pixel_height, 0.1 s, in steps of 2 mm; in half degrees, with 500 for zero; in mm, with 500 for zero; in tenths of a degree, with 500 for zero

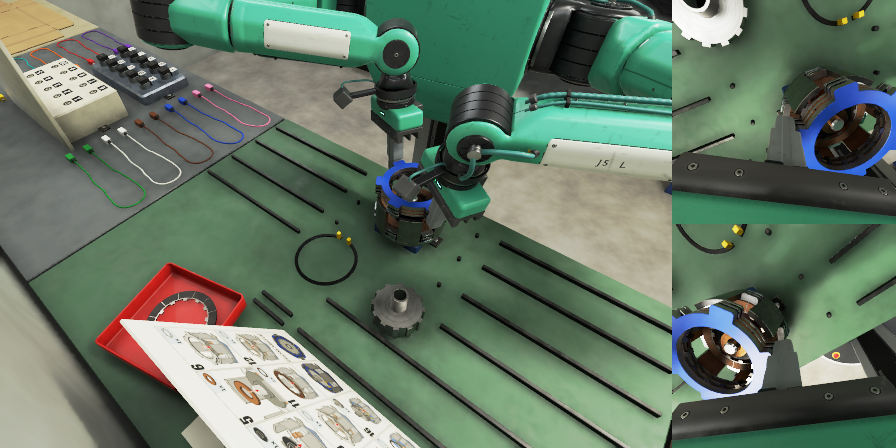R 96 469 559, 6 98 -17, -33 18 92, 0. L 146 469 417, -6 98 17, -33 -18 93, 0. Base. Camera 1418, -3 75 66, 100 3 0

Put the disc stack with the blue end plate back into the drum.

R395167472498500499501 L432219471502500501500 B500500500
